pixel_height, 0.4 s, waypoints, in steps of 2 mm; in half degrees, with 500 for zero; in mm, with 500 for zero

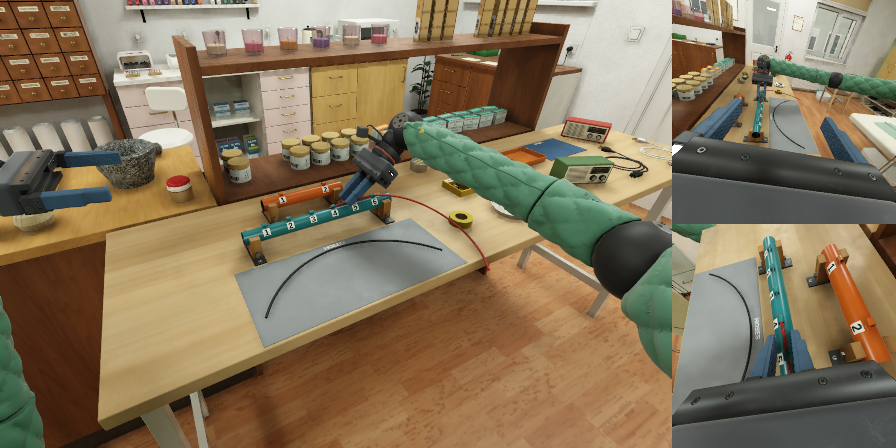R 28 409 711, -66 67 -35, -47 -1 88, 21. L -345 229 465, 93 7 35, 35 5 -94, 110. Camera 1339, 0 56 83, 100 0 0

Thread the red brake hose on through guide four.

R346197465500500500479 L106174555500500500500
